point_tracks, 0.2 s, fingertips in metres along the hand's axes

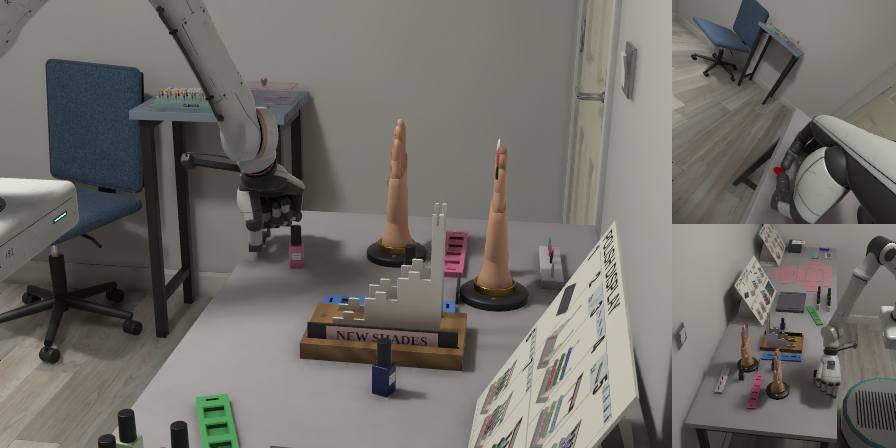R -140 46 1750, 2 94 34, 15 -34 93, 0, tips 24 51 154, 26 80 157, 9 63 92, -14 59 82, -31 59 74. Base. Camera 627, -1 -94 -33
0: (257.7, 186.5, 1.709)
1: (259.4, 249.2, 1.741)
2: (261.8, 245.3, 1.759)
3 thumb: (0.024, 0.051, 0.154)
4 index: (0.026, 0.080, 0.157)
5 middle: (0.009, 0.063, 0.092)
6 ring: (-0.014, 0.059, 0.082)
7 little: (-0.031, 0.059, 0.074)
base: (0.000, 0.000, 0.000)

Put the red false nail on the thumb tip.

0: (257.3, 186.3, 1.710)
1: (258.8, 249.1, 1.741)
2: (262.7, 245.4, 1.759)
3 thumb: (0.025, 0.054, 0.153)
4 index: (0.026, 0.076, 0.156)
6 ring: (-0.014, 0.059, 0.081)
7 little: (-0.030, 0.059, 0.074)
